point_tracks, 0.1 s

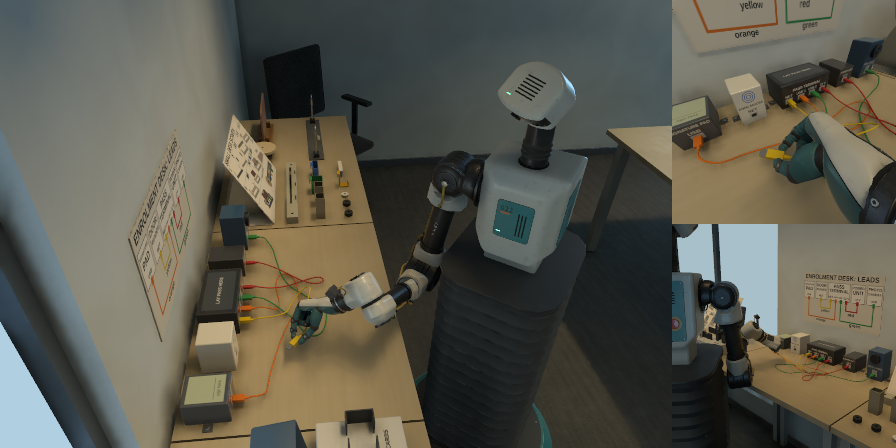R -98 293 1287, -42 90 7, -74 -39 55, 3, tips 14 34 124, 16 60 125, 7 45 63, -10 43 57, -22 42 51. Base. Camera 1048, -1 -82 -58
0: (316.7, 294.5, 1.278)
1: (300.4, 338.0, 1.280)
2: (294.2, 333.4, 1.293)
3: (0.014, 0.034, 0.124)
4: (0.016, 0.060, 0.125)
5: (0.007, 0.045, 0.063)
6: (-0.010, 0.043, 0.057)
7: (-0.022, 0.042, 0.051)
base: (0.000, 0.000, 0.000)

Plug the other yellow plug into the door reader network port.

0: (313.1, 298.5, 1.271)
1: (293.1, 339.7, 1.281)
2: (288.7, 335.1, 1.294)
3: (0.015, 0.042, 0.123)
4: (0.016, 0.053, 0.123)
6: (-0.010, 0.042, 0.056)
